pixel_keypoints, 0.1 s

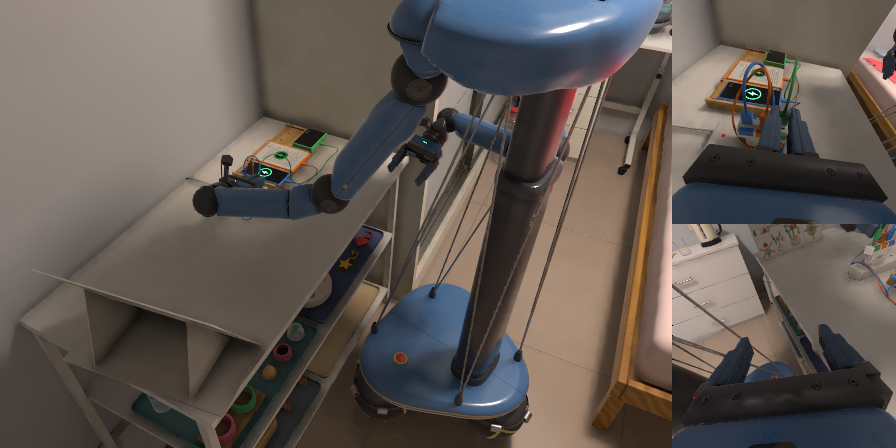R 204 -149 1579, -62 75 -22, -72 -45 52, 92. L -227 -126 1546, 45 -30 84, 88 30 -36, 15. Base. Camera 1054, -1 -75 -67

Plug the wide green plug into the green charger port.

R591380500 L396452503424438504418435501 B500500500
